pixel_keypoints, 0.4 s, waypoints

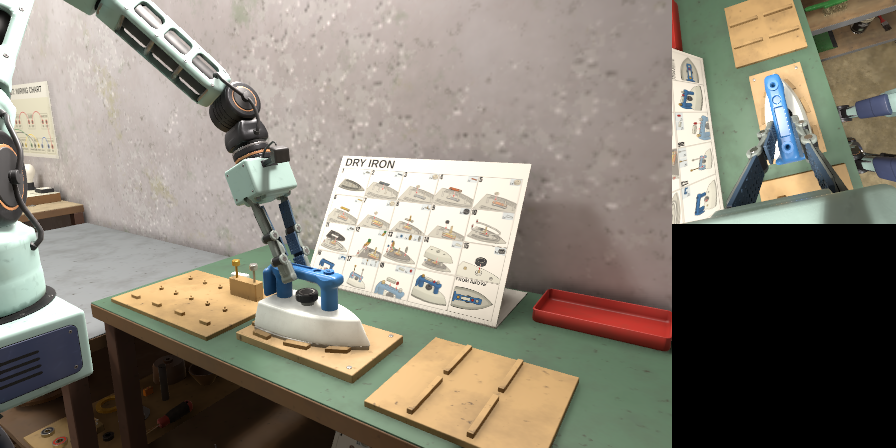R -68 69 773, 36 93 -4, -60 19 -78, 26. Base. Camera 1204, -2 -97 -23

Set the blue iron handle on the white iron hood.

R432461501462560488453565514
